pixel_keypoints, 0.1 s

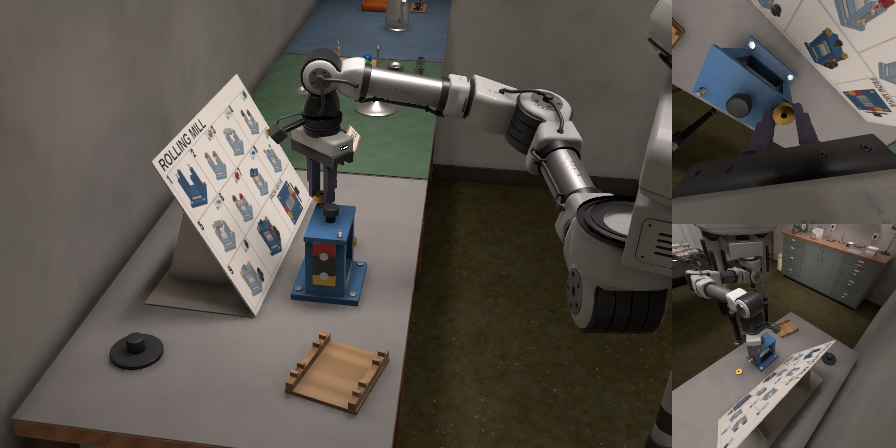R -25 -55 1385, -1 87 49, -68 -37 64, 28. Base. Camera 788, 1 -87 -49

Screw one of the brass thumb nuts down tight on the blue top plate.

R485364502489459509481454496 B500500500
